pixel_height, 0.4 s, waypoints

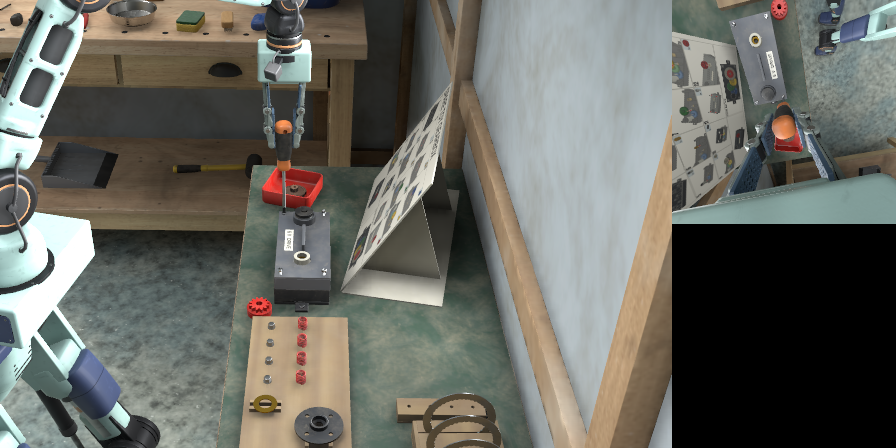R -78 808 1497, -1 100 0, -100 -1 -7, 32. Base. Camera 1051, 1 56 83, 100 -3 0

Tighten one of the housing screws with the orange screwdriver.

R283133247500489500490 B500500500
